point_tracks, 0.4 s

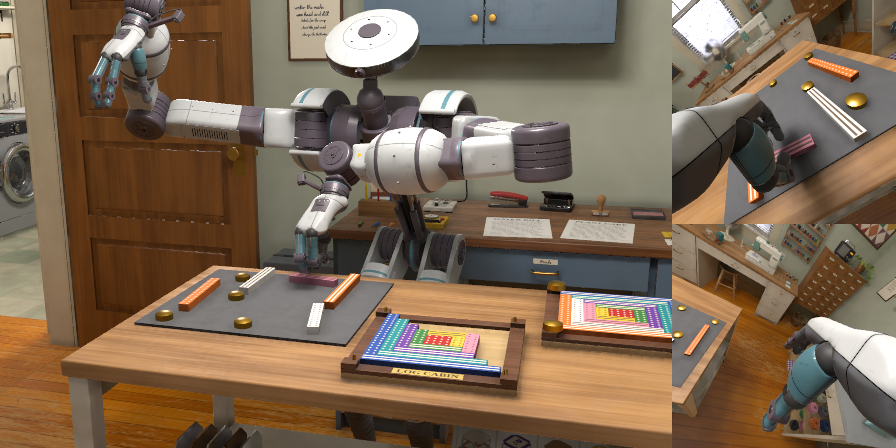R -487 -291 1829, 2 97 23, -46 21 -86, 119, tips 21 -14 152, 30 130 154, 6 130 155. L -49 103 1716, 0 98 19, 36 -18 92, 12, tips 24 -35 133, 26 -80 136, 9 -55 93. Base. Camera 1383, -1 -97 -23
0: (120.9, 44.4, 1.802)
1: (145.0, 95.4, 1.889)
2: (103.5, 99.6, 1.770)
3: (0.021, -0.014, 0.152)
4: (0.030, 0.130, 0.154)
5: (0.006, 0.130, 0.155)
10: (312.0, 216.3, 1.693)
11: (315.1, 268.8, 1.731)
12: (309.4, 272.3, 1.702)
13: (0.024, -0.035, 0.133)
14: (0.026, -0.080, 0.136)
15: (0.009, -0.055, 0.093)
base: (0.000, 0.000, 0.000)

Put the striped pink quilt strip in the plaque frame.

0: (121.0, 44.3, 1.803)
1: (145.1, 95.3, 1.890)
2: (103.6, 99.5, 1.770)
10: (312.0, 222.0, 1.695)
11: (315.1, 274.3, 1.733)
12: (309.4, 277.8, 1.704)
14: (0.026, -0.079, 0.136)
